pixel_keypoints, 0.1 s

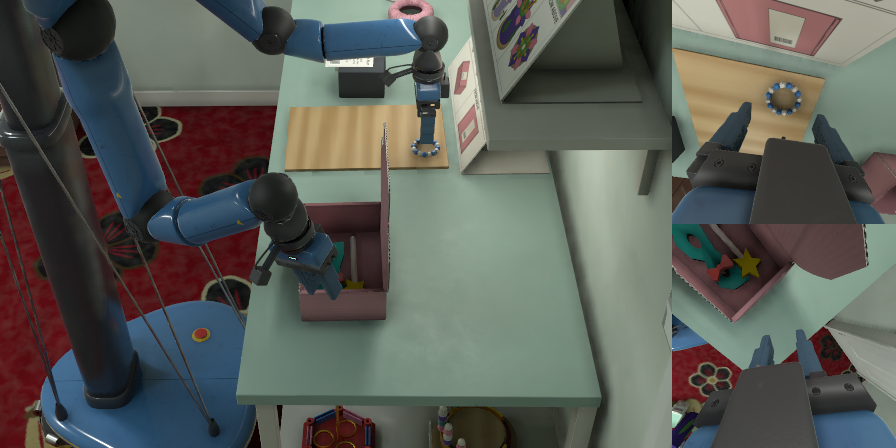R -21 105 1568, 33 65 68, 82 16 -55, 35. L 195 -216 2046, 2 75 66, -1 66 -75, 89. Base. Camera 1279, -3 -75 -66

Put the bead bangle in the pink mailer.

R461524500 L591286504590377504587334504 B500500500
